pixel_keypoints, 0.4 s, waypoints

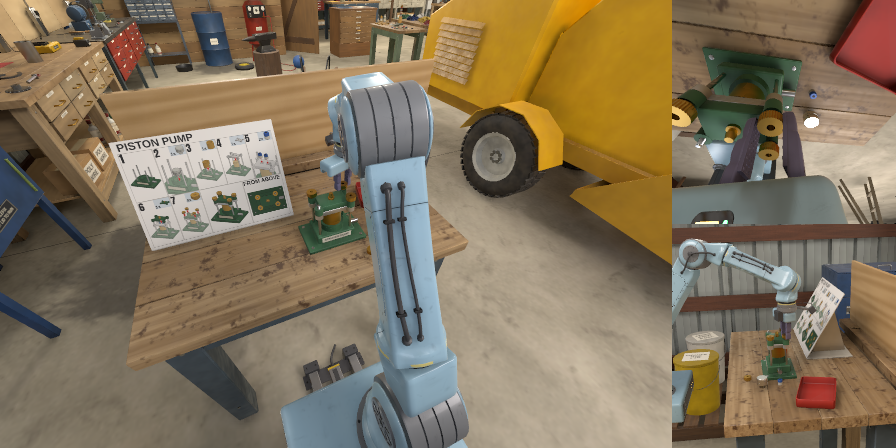R 28 -121 734, 0 72 69, 74 -46 49, 27. Base. Camera 573, 0 -73 -69

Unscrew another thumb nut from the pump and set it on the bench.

R506374502506439499505427506 B500500500
